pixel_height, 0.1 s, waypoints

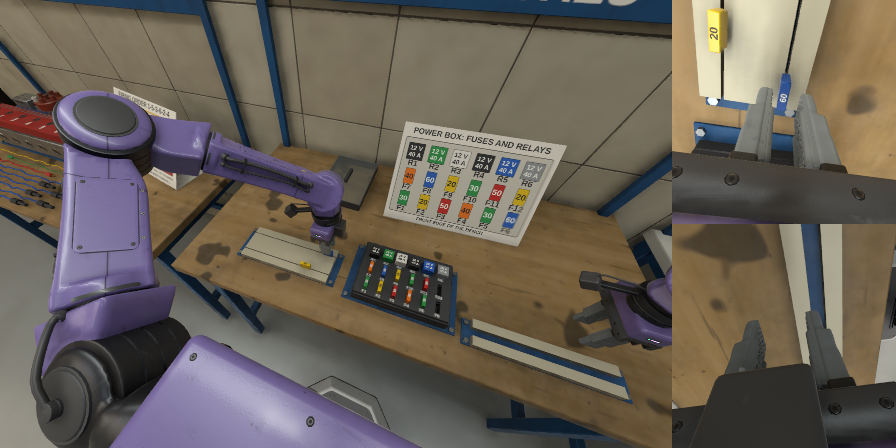R 508 508 138, 0 100 0, -34 0 -94, 38. L -22 558 374, 1 100 0, 35 0 94, 22. Base. Head 22 51. Camera 624, 0 78 63, 100 0 0

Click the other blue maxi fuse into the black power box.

R587329115500499500500 L327246060500500501500 B500500500 E497498
